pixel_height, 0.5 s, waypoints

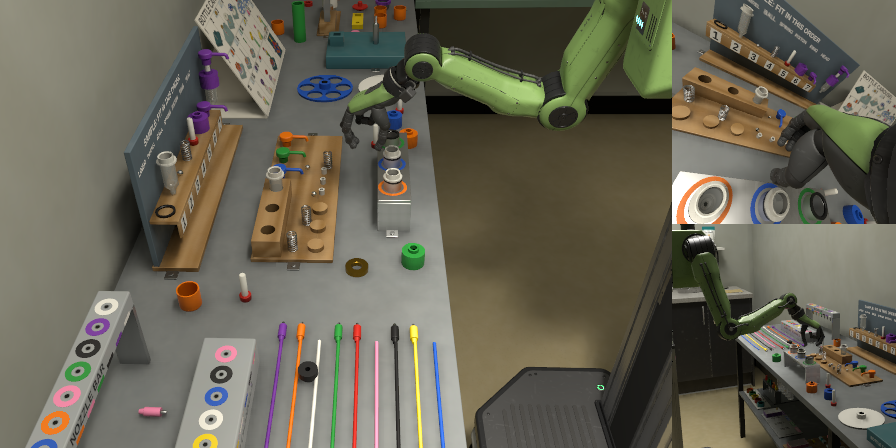R 43 721 1176, 0 100 0, -93 0 37, 36, tips 15 21 124, 24 72 125, 7 73 125, -10 40 66. Base. Camera 857, -2 62 78, 100 3 0

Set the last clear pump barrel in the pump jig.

R272158122499478500501t500500500m500500500r500500500 B500500500
